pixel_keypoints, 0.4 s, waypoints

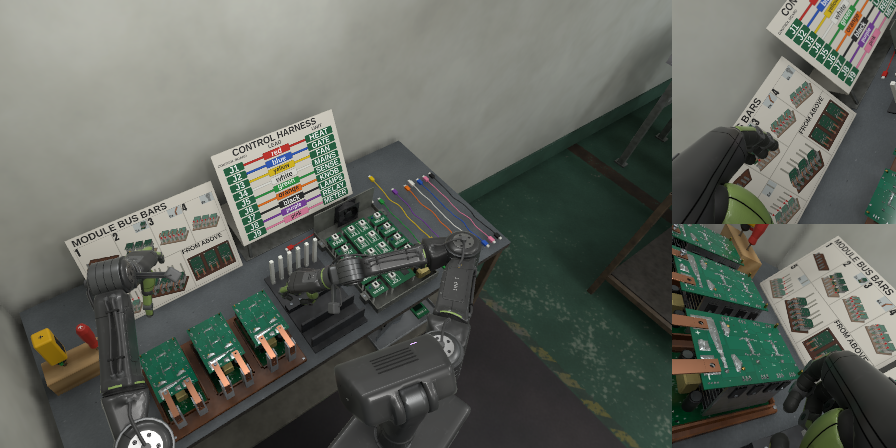R -113 218 1388, -24 59 77, -96 -28 -9, 10, tips 18 29 107, 18 64 108, 6 44 74, -10 40 66, -21 39 60. L -405 138 1096, -4 63 77, 8 78 -63, 96, tips 15 22 118, 21 -115 119, 4 -115 120, -13 -116 116, -28 -113 96. Base. Camera 1339, 5 -63 -78

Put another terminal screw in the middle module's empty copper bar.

R478565569476598564464593564t500499500i500500500m500500500r500500500l500500500 L305544501t500500500m500500501r500500500l500500500 B500500500
